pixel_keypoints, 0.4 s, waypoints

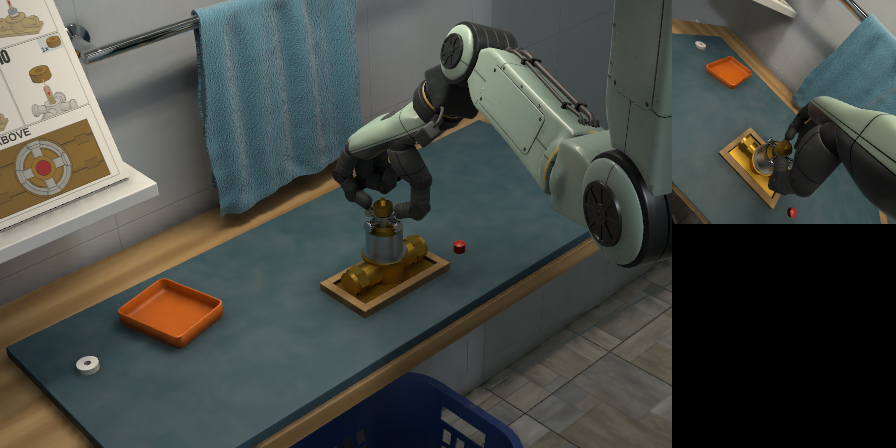R 63 -15 1328, 6 85 52, -82 -26 51, 20, tips 22 29 129, 23 83 130, 8 53 89, -13 48 79. Camera 814, -6 -85 -53

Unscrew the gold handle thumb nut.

R545357499558491495539469505t500499500i500501500m500500500r500500500
